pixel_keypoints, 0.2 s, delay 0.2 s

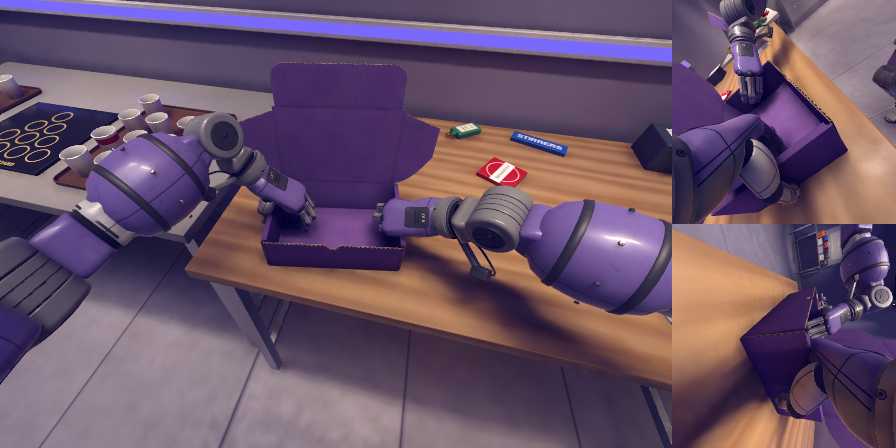R 121 -1 590, 3 -3 100, -100 -4 3, 5, tips 13 39 122, 20 58 124, 4 59 124, -12 59 122. L -102 3 595, -10 57 81, -99 -11 -5, 47, tips 15 -17 124, 20 -81 125, 4 -76 125, -13 -74 121. Base. Head 0 49. Camera 474, 0 -65 -76

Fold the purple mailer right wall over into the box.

R570503517562501513553500513t505517494i500493498m500497499r500497499 L448451521434504516463510517t501499500i501501501m500500500r500500500 B500500500 E500500
